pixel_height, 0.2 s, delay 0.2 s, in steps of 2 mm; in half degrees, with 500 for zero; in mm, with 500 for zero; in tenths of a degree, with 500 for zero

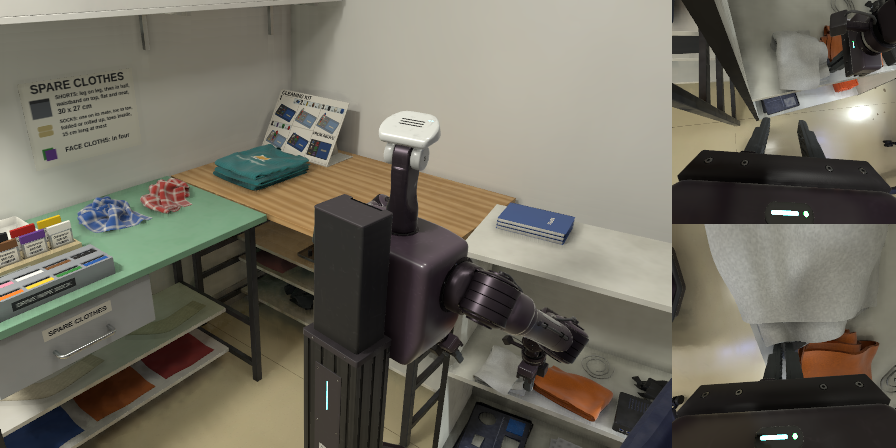R 630 1208 1363, 11 99 12, 63 -16 76, 5. L 378 1088 1356, 50 82 28, 62 -11 -78, 39. Base. Camera 1661, 1 43 90, 100 -2 0

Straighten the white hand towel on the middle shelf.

R528385228500500500522 B500500500
